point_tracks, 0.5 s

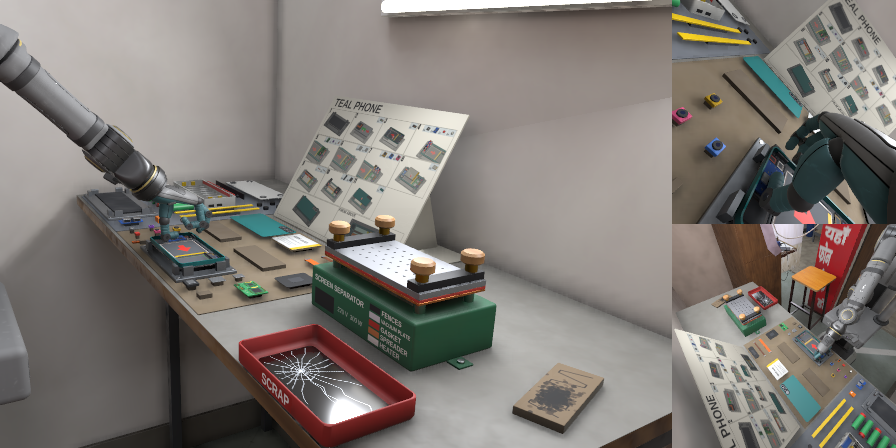R -269 25 1125, 8 93 35, 84 -25 48, 19, tips 13 18 89, 14 63 91, 5 36 62. Base. Camera 353, 4 -96 -26
0: (175.7, 173.0, 1.083)
1: (176.6, 239.4, 1.115)
2: (197.2, 233.8, 1.134)
3: (0.013, 0.018, 0.089)
4: (0.014, 0.063, 0.091)
5: (0.005, 0.036, 0.062)
base: (0.000, 0.000, 0.000)

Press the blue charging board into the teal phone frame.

0: (175.8, 174.6, 1.084)
1: (174.9, 241.2, 1.115)
2: (198.0, 235.0, 1.136)
3: (0.014, 0.013, 0.092)
